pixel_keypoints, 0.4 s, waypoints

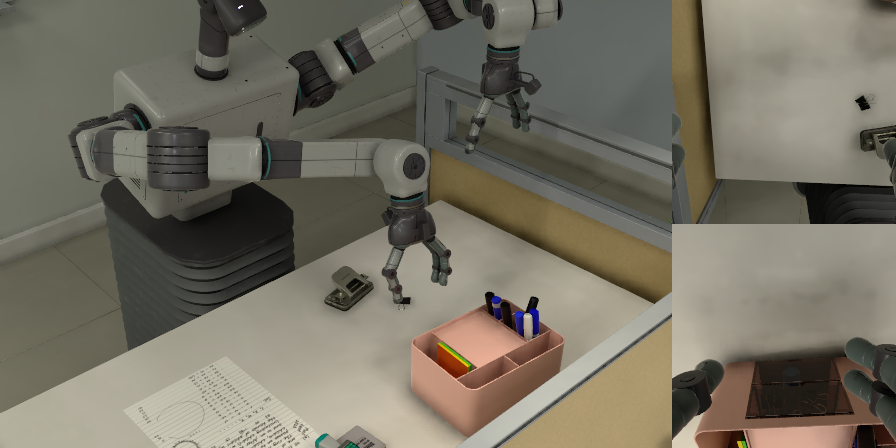R 151 112 1593, 15 93 34, 82 -31 48, 79, tips 0 -49 146, 12 47 147, -12 47 146. L 308 -172 1673, 2 86 51, -76 35 -55, 126, tips 0 75 145, 12 -74 147, -12 -74 147. Camera 1797, -2 -86 -51

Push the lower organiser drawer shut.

done
